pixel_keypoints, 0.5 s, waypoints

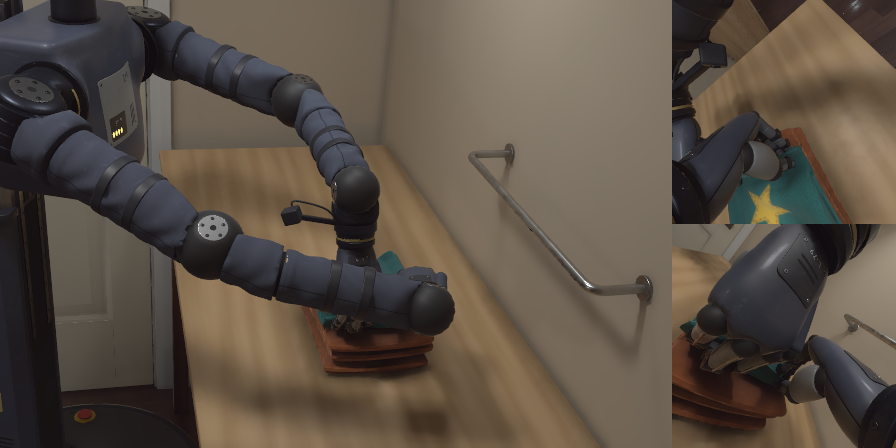R 121 146 1442, 6 58 81, -3 -81 58, 0, tips 14 37 125, 24 50 126, 6 51 126, -10 41 58, -21 41 52. L 5 154 1417, -19 64 74, -26 -76 59, 3, tips 15 -34 125, 21 -52 126, 4 -51 127, -13 -49 122, -27 -49 109. Camera 864, 7 -89 -46

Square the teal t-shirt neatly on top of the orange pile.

R575572498574642496573626496t507545473i492476487m498478485r500501499l500501499 L518572498501637495505651497t507451472i497526486m501516491r500501499l500499500
